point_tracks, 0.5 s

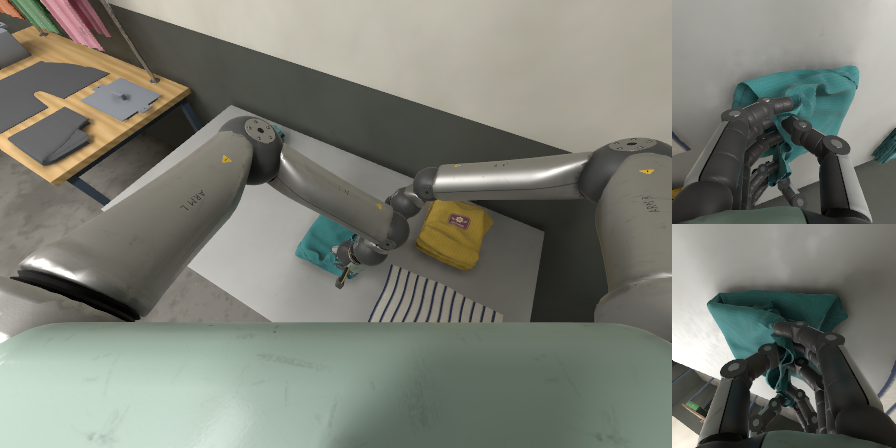R 83 29 799, -39 35 85, 79 61 11, 0, tips 0 -3 142, 23 -2 142, 0 14 147, -23 0 143. L 21 109 752, -24 24 94, -81 -58 -6, 2, tips 0 6 142, 23 0 142, 0 -14 147, -23 -5 144. Base. Head 0 60. Camera 1585, 0 -49 -87
0: (380.2, 218.4, 0.697)
1: (357.9, 230.0, 0.798)
2: (362.6, 233.7, 0.801)
3: (0.000, -0.003, 0.142)
4: (0.023, -0.002, 0.142)
5: (0.000, 0.014, 0.147)
6: (-0.023, 0.000, 0.143)
10: (354.0, 253.7, 0.639)
11: (339.1, 256.3, 0.751)
12: (344.8, 260.3, 0.752)
13: (0.000, 0.006, 0.142)
14: (0.023, 0.000, 0.142)
15: (0.000, -0.014, 0.147)
16: (-0.023, -0.005, 0.144)
base: (0.000, 0.000, 0.000)
head: (0.001, 1.050)

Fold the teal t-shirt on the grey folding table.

0: (385.6, 227.3, 0.722)
1: (359.7, 234.2, 0.819)
2: (363.9, 237.9, 0.824)
3: (0.000, 0.011, 0.133)
4: (0.023, -0.003, 0.141)
5: (0.000, -0.003, 0.141)
6: (-0.023, -0.003, 0.141)
10: (358.9, 261.6, 0.662)
11: (341.0, 260.7, 0.772)
12: (345.8, 264.4, 0.775)
13: (0.000, -0.010, 0.133)
14: (0.023, 0.002, 0.141)
15: (0.000, 0.002, 0.141)
16: (-0.023, 0.002, 0.141)
head: (0.002, 1.047)
